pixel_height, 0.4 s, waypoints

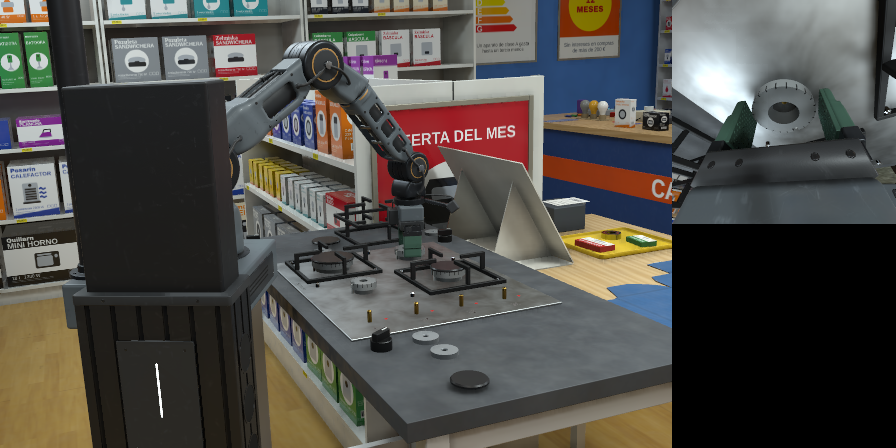R 150 440 1661, 0 100 0, 5 0 -100, 78. Base. Camera 470, -1 22 98, 100 5 0

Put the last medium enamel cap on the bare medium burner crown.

R401213106500500500509 B500500500
